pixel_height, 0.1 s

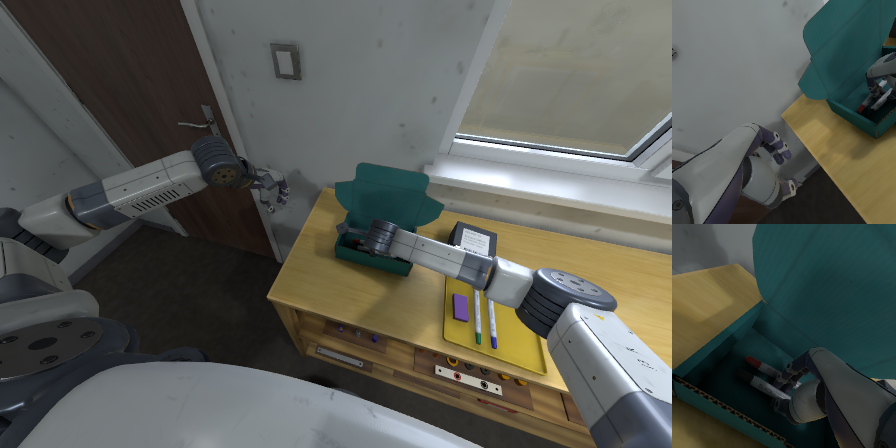R 122 608 423, -1 100 0, 30 1 95, 9, tips 15 33 125, 24 56 126, 6 57 125, -10 43 56, -22 42 51. L -167 439 455, 0 100 0, -45 0 -89, 26, tips 15 -26 124, 23 -67 125, 6 -68 125, -10 -40 66, -22 -39 59. Base. Camera 629, 0 75 66, 100 0 0

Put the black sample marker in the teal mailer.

R373244019501500500491t503518495i497490496m499493497r500500500l500500500 L276204190500500500499t500499500i500501500m500500500r500500500l500500500 B500500500
